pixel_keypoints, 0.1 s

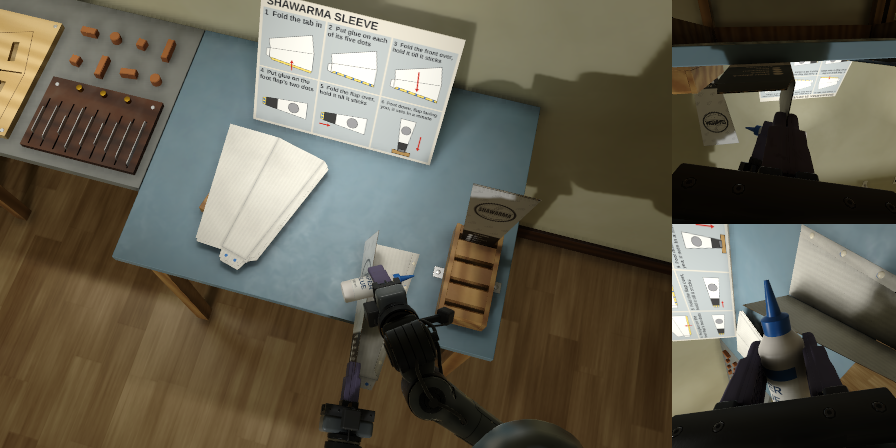R 79 110 1203, -18 -41 89, 16 89 44, 39. L 34 281 1243, 14 -93 34, -97 -20 -14, 0. Base. Camera 2091, 0 -35 -94

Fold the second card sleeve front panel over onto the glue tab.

R558638507539579513541593499 L514812502517715501526718504 B500500500
